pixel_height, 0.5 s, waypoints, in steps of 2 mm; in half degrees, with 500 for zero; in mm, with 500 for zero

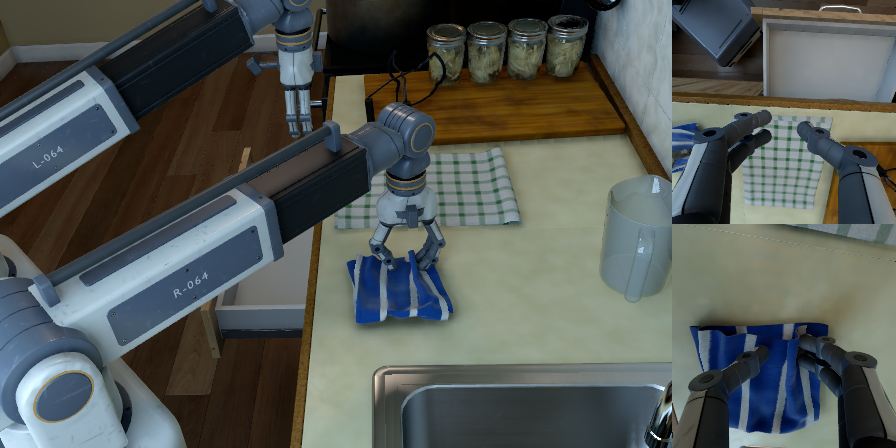R 66 758 869, 1 100 0, 99 -1 15, 30, tips 0 -24 146, 12 23 147, -12 23 146. L -100 625 1098, 0 100 -1, 4 1 100, 26, tips 0 23 145, 12 -21 147, -12 -21 146. Camera 1693, -4 61 79, 100 7 0

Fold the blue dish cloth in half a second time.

R407260467500500500500t500500500i500501500m500500500 L302123534500500500499t500500500i500500500m500500500
